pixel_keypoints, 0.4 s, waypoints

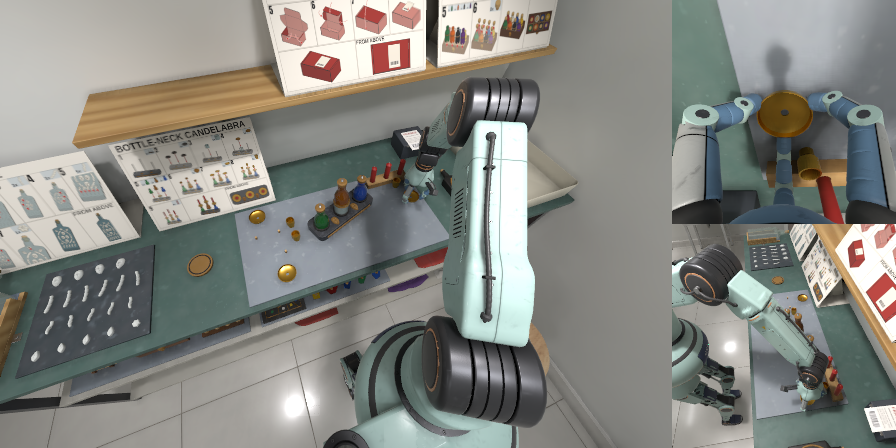R 290 -111 932, -1 54 84, -98 -19 11, 53, tips 0 -34 146, 31 18 146, -30 17 146. Base. Head -20 57. Camera 746, 0 -54 -84

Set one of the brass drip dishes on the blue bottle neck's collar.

R583414475582451478567447476t500514496i483490494m516490493
